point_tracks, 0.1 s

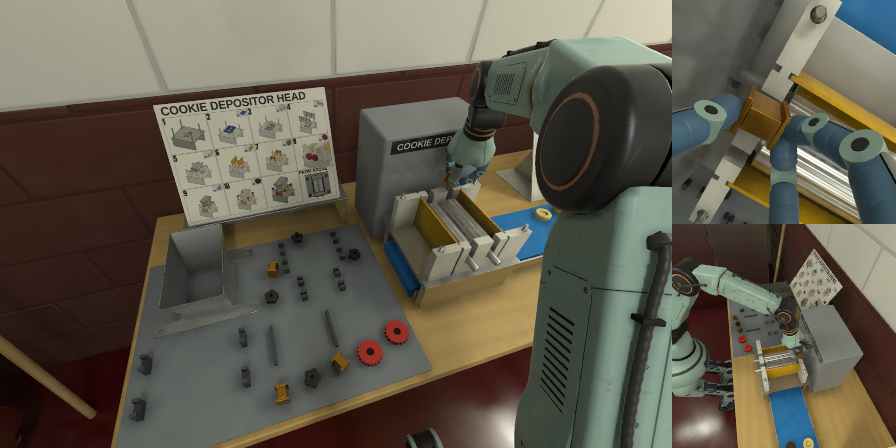R 299 -107 705, 9 53 84, 29 80 -53, 18, tips 0 -38 146, 6 3 146, -5 3 146. Base. Camera 1437, 0 -71 -70
0: (472.4, 141.9, 0.604)
1: (453.1, 174.0, 0.715)
2: (461.2, 185.0, 0.695)
3: (0.000, -0.038, 0.146)
4: (0.006, 0.003, 0.146)
5: (-0.005, 0.003, 0.146)
base: (0.000, 0.000, 0.000)

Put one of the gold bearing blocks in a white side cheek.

0: (472.5, 142.3, 0.603)
1: (454.8, 176.5, 0.711)
2: (459.6, 183.2, 0.698)
3: (0.000, -0.029, 0.144)
4: (-0.005, -0.003, 0.139)
5: (0.006, -0.003, 0.140)
